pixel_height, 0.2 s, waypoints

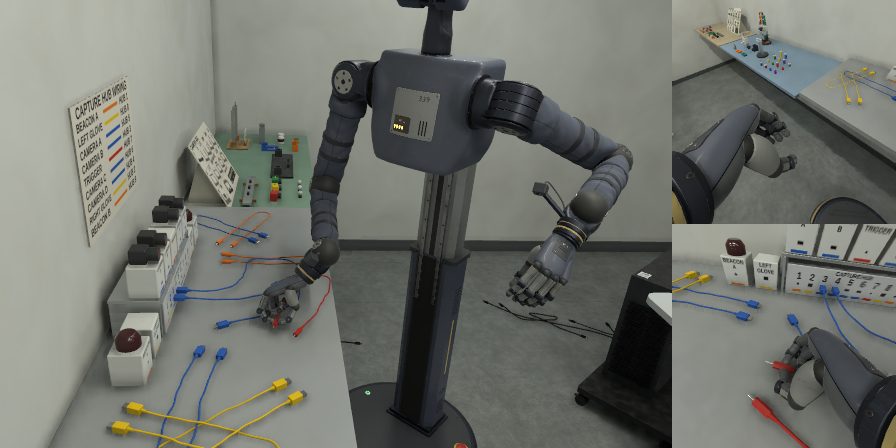R -114 765 1116, -6 87 -50, -99 0 13, 0, tips 18 36 106, 19 56 108, 6 40 64, -10 38 59, -21 38 54. L 390 534 948, -49 85 17, 33 0 94, 30, tips 15 -24 124, 21 -69 125, 4 -69 125, -12 -70 122, -27 -72 109. Base. Camera 776, 2 40 92, 100 -5 0

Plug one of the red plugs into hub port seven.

R271298057503517497500t503521486i505479484m500500500r500500500l501500500 L514287241500500500499t500500500i500500500m500500500r500500500l500500500 B499500500
